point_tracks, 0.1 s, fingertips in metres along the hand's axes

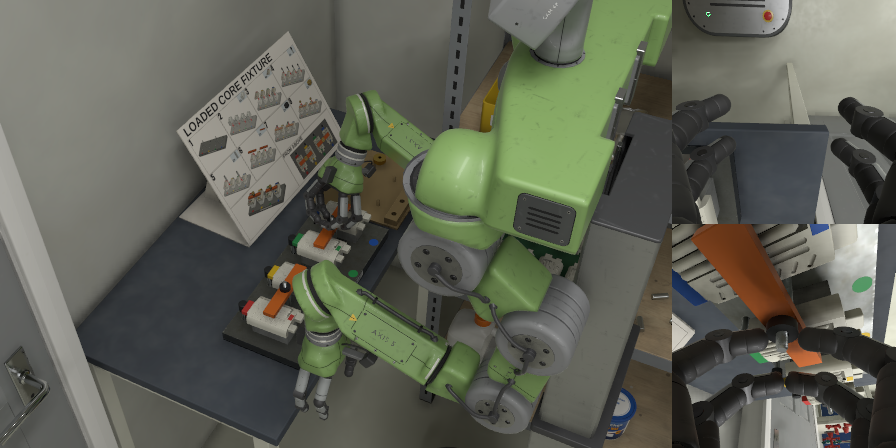R -23 1 1788, -32 86 39, 68 50 -53, 19, tips 19 -18 130, 18 17 131, -18 8 131, -18 -8 131. L -16 281 1499, 2 72 70, -45 63 -63, 80, tips 19 48 146, 18 -48 146, -18 -48 146, -18 48 147. Base. Camera 1355, -2 -71 -70
0: (342.8, 171.9, 1.741)
1: (317.3, 218.9, 1.799)
2: (330.1, 228.4, 1.778)
3 thumb: (0.019, -0.018, 0.130)
4 index: (0.018, 0.017, 0.131)
5 middle: (-0.018, 0.008, 0.131)
6 ring: (-0.018, -0.008, 0.131)
10: (323.6, 343.4, 1.415)
11: (312.5, 409.0, 1.467)
12: (338.7, 365.4, 1.530)
13 thumb: (0.019, 0.048, 0.146)
14 index: (0.018, -0.048, 0.146)
15 middle: (-0.018, -0.048, 0.146)
16 ring: (-0.018, 0.048, 0.147)
base: (0.000, 0.000, 0.000)

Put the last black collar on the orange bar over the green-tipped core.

0: (342.9, 170.0, 1.739)
1: (315.4, 215.7, 1.799)
2: (332.2, 228.1, 1.772)
3 thumb: (0.019, -0.025, 0.130)
4 index: (0.018, 0.025, 0.131)
5 middle: (-0.018, 0.019, 0.131)
6 ring: (-0.018, -0.019, 0.131)
10: (323.7, 343.5, 1.415)
11: (312.4, 409.1, 1.467)
12: (338.8, 365.3, 1.531)
14 index: (0.018, -0.049, 0.146)
15 middle: (-0.018, -0.049, 0.146)
